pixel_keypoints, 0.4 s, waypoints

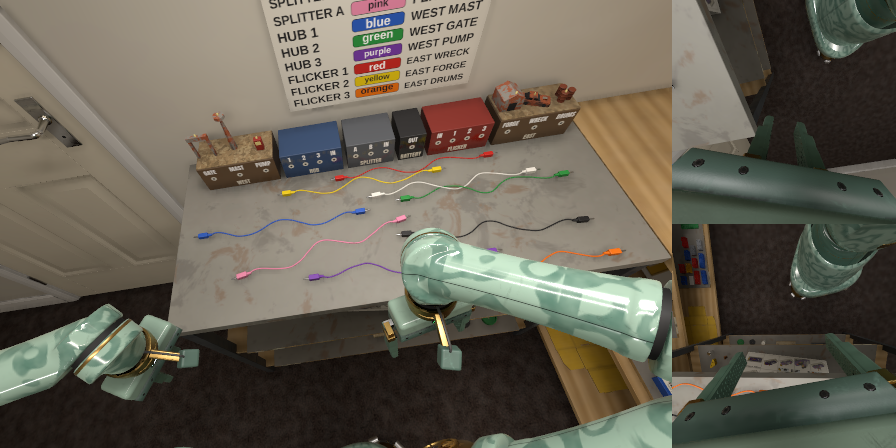R 151 188 544, 16 66 73, -94 33 -9, 110. L -296 253 582, -1 51 86, -32 81 -49, 30. Base. Camera 692, -9 -50 -86

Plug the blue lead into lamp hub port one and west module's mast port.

R592613500 L257673555291717541296676542
